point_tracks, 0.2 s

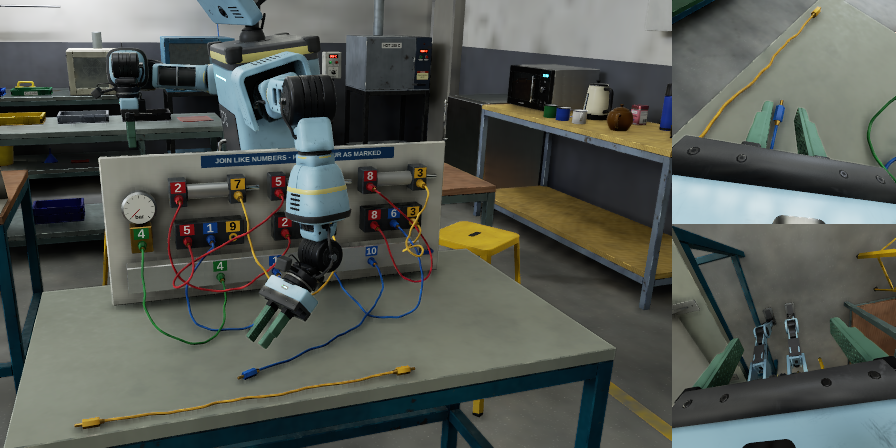R -588 -243 1879, -1 95 30, -32 -29 90, 110. L -149 221 1268, -56 77 -30, -69 -22 69, 29. Base. Camera 671, 1 -95 -30
0: (127.2, 96.3, 1.843)
1: (131.6, 142.5, 1.821)
2: (129.7, 134.7, 1.938)
10: (294.1, 287.2, 1.304)
11: (250.9, 332.4, 1.285)
12: (266.1, 341.1, 1.251)
base: (0.000, 0.000, 0.000)

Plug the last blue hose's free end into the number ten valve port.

0: (127.2, 96.3, 1.843)
1: (131.6, 142.6, 1.821)
2: (129.7, 134.7, 1.938)
10: (290.9, 303.4, 1.304)
11: (247.2, 348.4, 1.286)
12: (261.8, 357.7, 1.252)
